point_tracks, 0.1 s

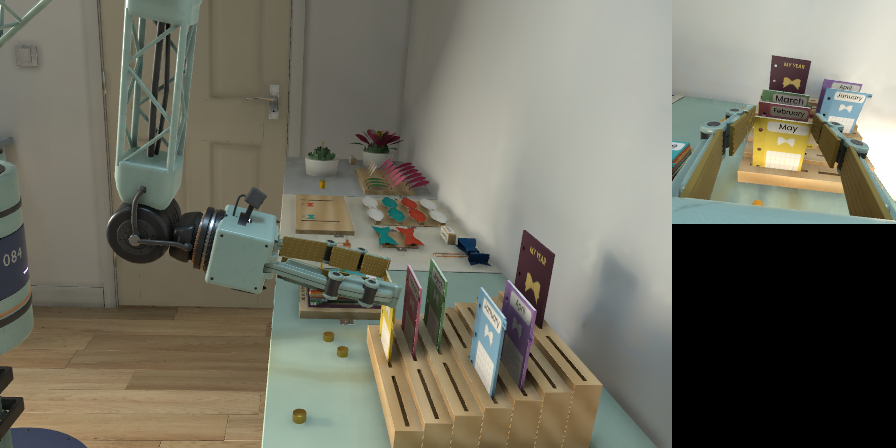R 62 80 845, 96 23 14, 7 30 -95, 90. Base. Camera 466, 6 -95 -30
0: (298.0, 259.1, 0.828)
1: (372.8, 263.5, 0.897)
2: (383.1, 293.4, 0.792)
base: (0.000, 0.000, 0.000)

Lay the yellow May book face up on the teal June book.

0: (299.8, 234.7, 0.820)
1: (375.2, 244.0, 0.885)
2: (384.9, 268.1, 0.790)
